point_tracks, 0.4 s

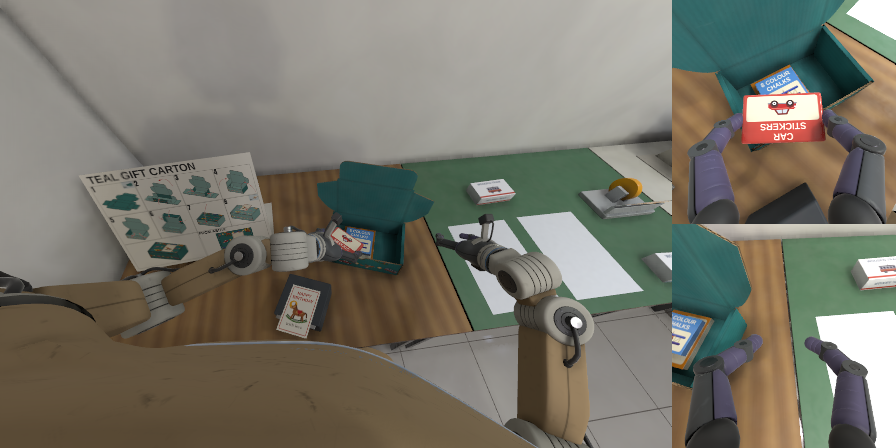R 318 35 614, -4 -23 97, 100 -1 4, 49, tips 0 -34 146, 0 32 146. L 20 54 618, 45 2 90, 76 51 -39, 88, tips 0 51 146, 0 -54 147. Base. Head 14 55. Camera 657, 0 -57 -82
0: (480.3, 250.9, 0.497)
1: (438.6, 235.7, 0.613)
2: (463.5, 235.5, 0.615)
3: (0.000, -0.034, 0.146)
4: (0.000, 0.032, 0.146)
10: (320.3, 245.5, 0.511)
11: (358.0, 253.5, 0.597)
12: (327.5, 232.1, 0.640)
13: (0.000, 0.051, 0.146)
14: (0.000, -0.054, 0.147)
base: (0.000, 0.000, 0.000)
head: (0.245, 0.959)

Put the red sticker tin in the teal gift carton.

0: (480.7, 250.9, 0.498)
1: (439.0, 235.8, 0.613)
2: (463.8, 235.6, 0.616)
3: (0.000, -0.033, 0.145)
4: (0.000, 0.033, 0.146)
10: (345.1, 235.8, 0.523)
11: (365.8, 234.9, 0.635)
12: (334.0, 227.8, 0.648)
13: (0.000, 0.022, 0.142)
14: (0.000, -0.007, 0.139)
